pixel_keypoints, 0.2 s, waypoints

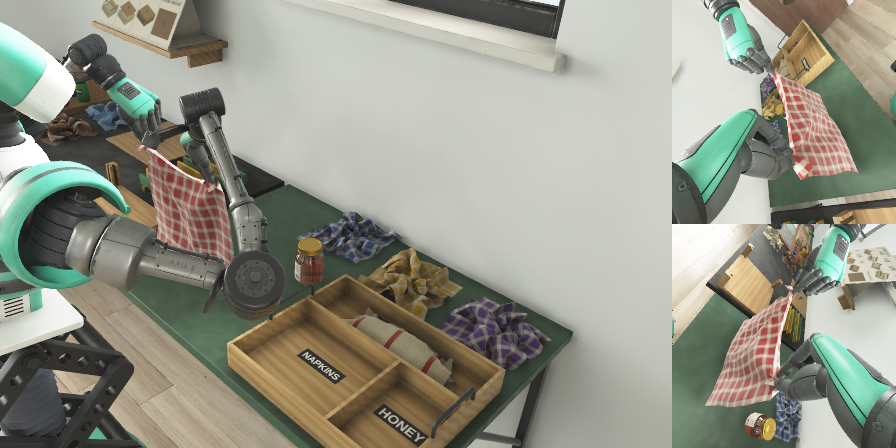R -261 -98 1240, 19 75 64, -55 -46 70, 0, tips 14 39 125, 16 53 126, 7 45 63, -10 43 56, -22 42 51. L -422 -186 1368, 10 71 70, -84 -31 44, 0, tips 15 -36 125, 18 -50 125, 6 -45 63, -10 -43 56, -22 -42 51. Base. Camera 888, 5 -85 -52

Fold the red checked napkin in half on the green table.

R357361513379437513376431513t503520492i504480492m500500500r500500500l501500500 L301316512315380512321384512t501479492i502518492m500500500r499501500l500500500 B500500500
